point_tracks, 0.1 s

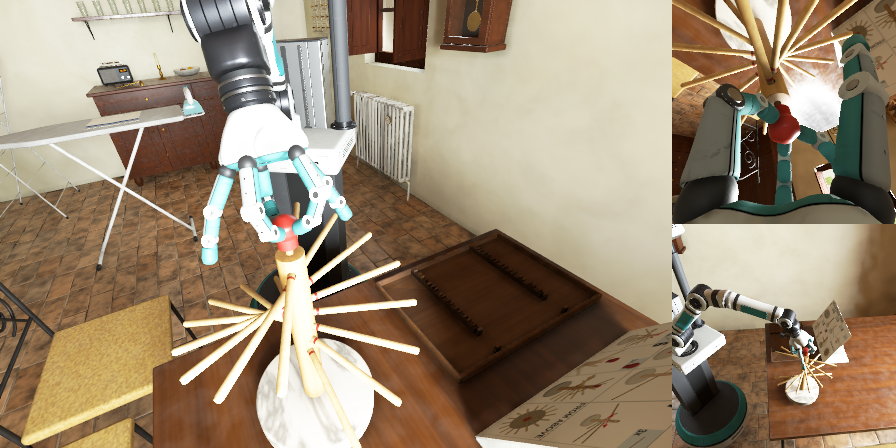R -60 14 391, 23 96 18, 38 8 -92, 29, tips 0 -22 131, 93 -30 144, 13 18 132, -13 18 133, -89 -29 145. Base. Camera 589, -7 -83 -55
0: (258.0, 134.6, 0.370)
1: (280.9, 232.1, 0.414)
2: (290.5, 236.6, 0.369)
3: (0.000, -0.022, 0.131)
4: (0.093, -0.030, 0.144)
5: (0.013, 0.018, 0.132)
6: (-0.013, 0.018, 0.133)
7: (-0.089, -0.029, 0.145)
base: (0.000, 0.000, 0.000)

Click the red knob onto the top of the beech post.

0: (258.3, 140.1, 0.373)
1: (282.4, 237.0, 0.410)
2: (289.0, 240.5, 0.379)
3: (0.000, -0.013, 0.126)
5: (0.006, 0.011, 0.126)
6: (-0.006, 0.009, 0.126)
